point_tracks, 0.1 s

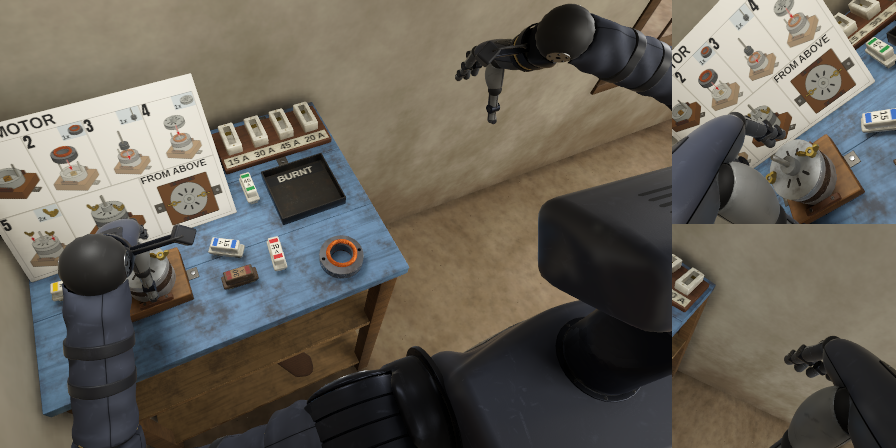R 259 -237 839, -3 54 84, -32 -81 50, 96, tips 15 -12 123, 21 106 124, 4 106 125, -13 107 122, -28 104 102. L -312 66 744, -3 54 84, 40 78 -48, 96, tips 15 11 123, 24 -106 124, 6 -105 125, -10 -40 66, -21 -39 59. Base. Camera 844, 3 -54 -84
0: (497.8, 36.6, 0.737)
1: (491.3, 115.8, 0.810)
2: (461.5, 73.7, 0.868)
3: (0.015, -0.012, 0.123)
4: (0.021, 0.106, 0.124)
5: (0.004, 0.106, 0.125)
6: (-0.013, 0.107, 0.122)
7: (-0.028, 0.104, 0.102)
10: (116.3, 224.0, 0.643)
11: (151.4, 293.7, 0.716)
12: (137.0, 235.3, 0.772)
13: (0.015, 0.011, 0.123)
14: (0.024, -0.106, 0.124)
15: (0.006, -0.105, 0.125)
16: (-0.010, -0.040, 0.066)
17: (-0.021, -0.039, 0.059)
base: (0.000, 0.000, 0.000)

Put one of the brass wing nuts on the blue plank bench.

10: (116.5, 222.2, 0.645)
11: (150.2, 289.5, 0.720)
12: (138.2, 235.9, 0.772)
13: (0.015, 0.002, 0.124)
14: (0.024, -0.097, 0.125)
15: (0.006, -0.095, 0.125)
16: (-0.010, -0.041, 0.066)
